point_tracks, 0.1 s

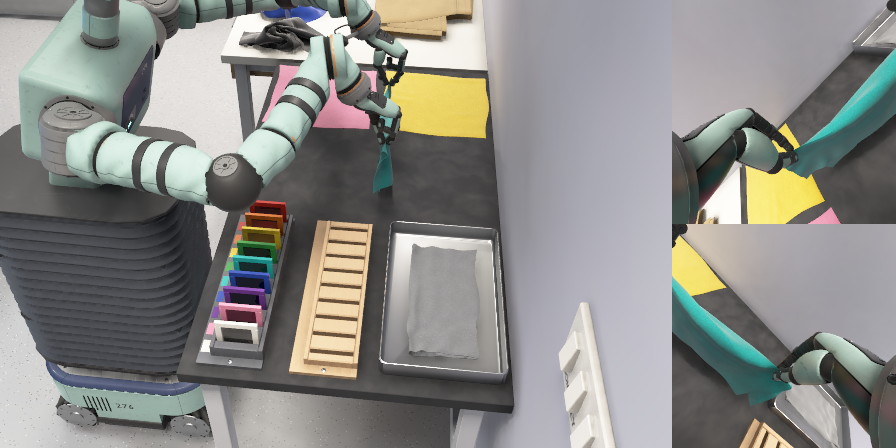R 87 -159 1325, 0 71 70, 99 7 -8, 0, tips 13 41 104, 14 52 105, 6 38 53. L 112 -298 1467, 0 72 69, -100 -6 7, 0, tips 13 -33 104, 14 -45 104, 6 -38 53. Base. Camera 973, 0 -72 -70
0: (383.8, 84.1, 1.241)
1: (375.7, 138.1, 1.326)
2: (386.3, 138.7, 1.325)
3: (0.013, 0.041, 0.104)
4: (0.014, 0.052, 0.105)
5: (0.006, 0.038, 0.053)
10: (391.4, 27.5, 1.384)
11: (383.7, 79.9, 1.467)
12: (393.3, 80.4, 1.466)
13: (0.013, -0.033, 0.104)
14: (0.014, -0.045, 0.104)
15: (0.006, -0.038, 0.053)
base: (0.000, 0.000, 0.000)

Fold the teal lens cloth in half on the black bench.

0: (383.8, 84.1, 1.241)
1: (375.6, 138.0, 1.326)
2: (386.4, 138.7, 1.325)
3: (0.014, 0.051, 0.100)
4: (0.014, 0.042, 0.102)
5: (0.006, 0.038, 0.052)
13: (0.013, -0.040, 0.101)
14: (0.015, -0.039, 0.102)
